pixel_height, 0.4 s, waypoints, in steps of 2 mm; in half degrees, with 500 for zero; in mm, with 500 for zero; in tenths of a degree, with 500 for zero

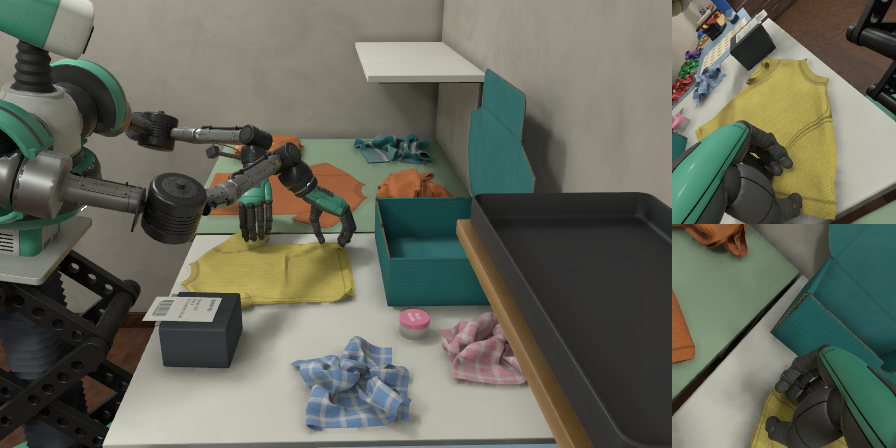R -12 592 1293, 0 100 1, 100 0 9, 28, tips 15 26 124, 21 68 125, 4 69 125, -13 69 122, -28 71 109. L -200 592 1327, 0 100 -1, -3 1 100, 28, tips 15 -25 124, 21 -68 125, 4 -68 125, -13 -69 122, -28 -71 109. Base. Camera 1418, 0 40 92, 100 0 0

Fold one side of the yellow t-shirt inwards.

R330241408500500500501t500500500i500500500m500500500r500500500l500501500 L250235408t500500500i500500500m500500500r500500500l500500500 B500500500
